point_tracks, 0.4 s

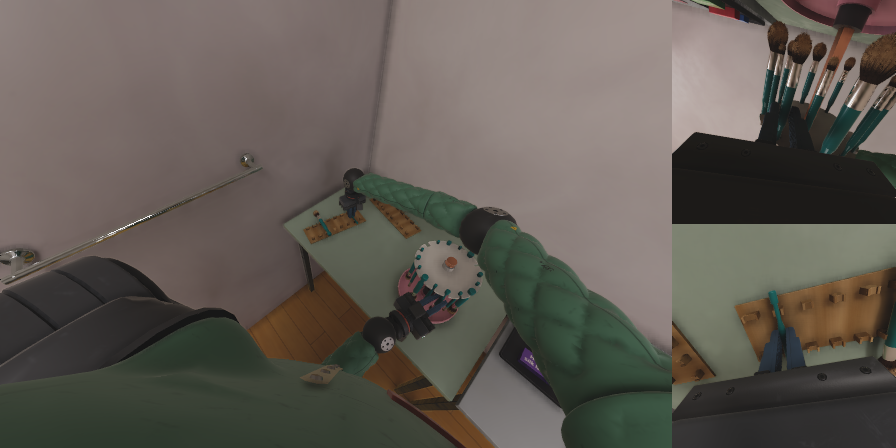R 73 -44 1052, 0 64 77, -88 36 -30, 8. L 301 223 653, 90 -34 28, -44 -69 58, 16. Base. Camera 1565, 0 -64 -77
0: (351.9, 194.7, 0.960)
1: (353.0, 212.6, 1.057)
2: (347.8, 214.6, 1.048)
10: (404.9, 318.3, 0.620)
11: (434.0, 294.0, 0.664)
12: (442.6, 304.8, 0.643)
base: (0.000, 0.000, 0.000)

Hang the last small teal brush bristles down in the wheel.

0: (353.0, 190.4, 0.940)
1: (354.2, 209.2, 1.035)
2: (349.2, 211.2, 1.027)
10: (399.3, 322.6, 0.611)
11: (429.2, 297.7, 0.655)
12: (437.8, 308.7, 0.634)
